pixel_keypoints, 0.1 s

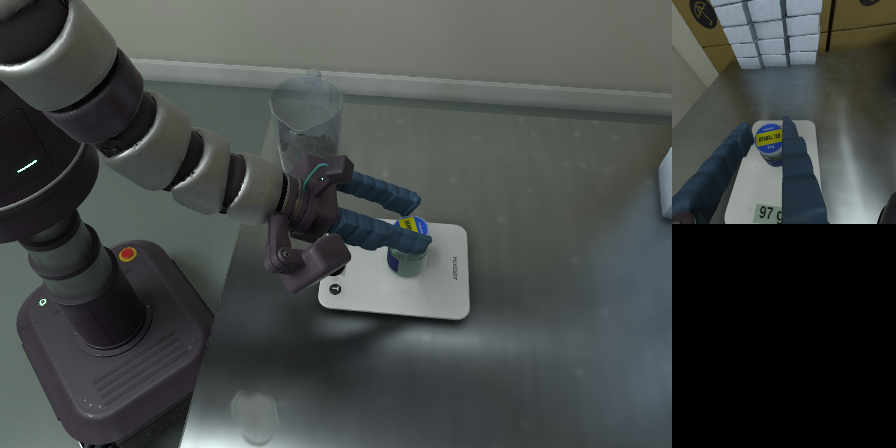R 110 23 774, 86 26 43, 7 79 -61, 53. Camera 1503, -1 -61 -79

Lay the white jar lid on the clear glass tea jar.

R511484496577499500584553510
